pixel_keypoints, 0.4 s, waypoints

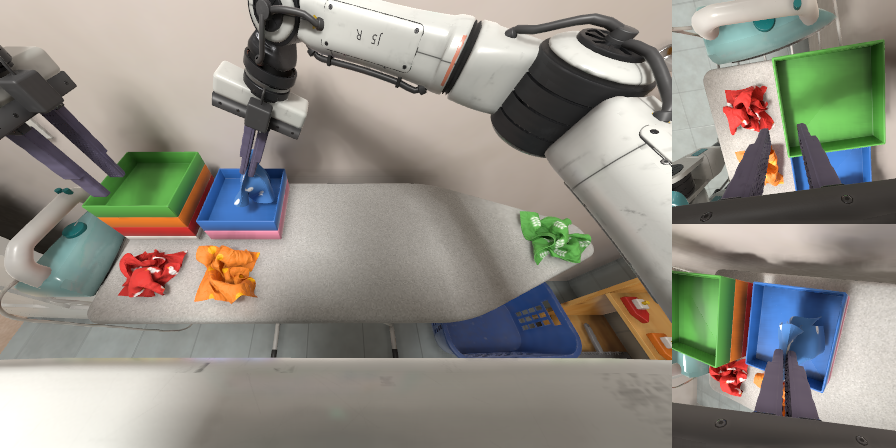R -174 -112 445, -44 52 73, 90 25 36, 4. L -390 -75 378, 0 58 82, 1 -82 58, 36. Base. Head 0 55. Camera 1344, 0 -57 -82

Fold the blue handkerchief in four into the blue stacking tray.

R436317397414403417423408414 L189326500 B500500500 E500500
